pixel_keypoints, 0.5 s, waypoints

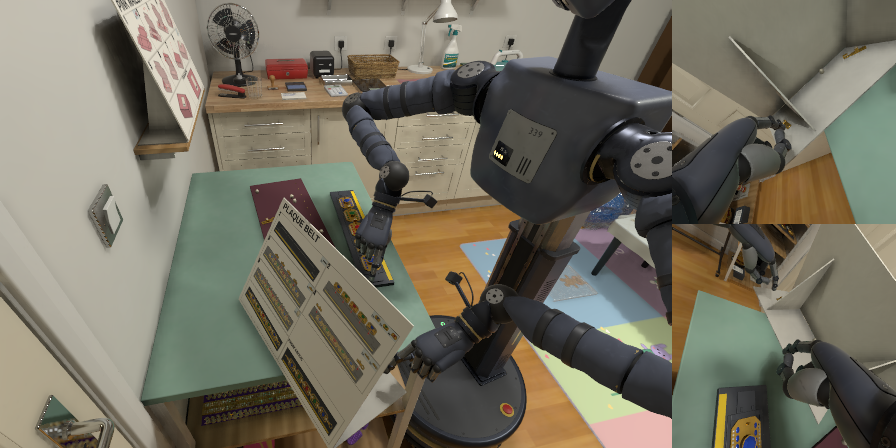R 96 94 895, -12 76 64, -36 57 -74, 0, tips 32 78 94, 29 110 122, 6 40 64, -10 37 59, -22 37 55. L 164 303 724, -27 82 51, 88 -1 47, 0, tips 33 -78 94, 29 -110 121, 5 -40 64, -10 -38 59, -22 -37 55. Base. Camera 718, 3 -78 -62

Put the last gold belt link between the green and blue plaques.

R545501500t500500500i500501500m500501500r500500501l500500501 L578690490t500500500i500500500m500500500r500500500l500500501 B501500500
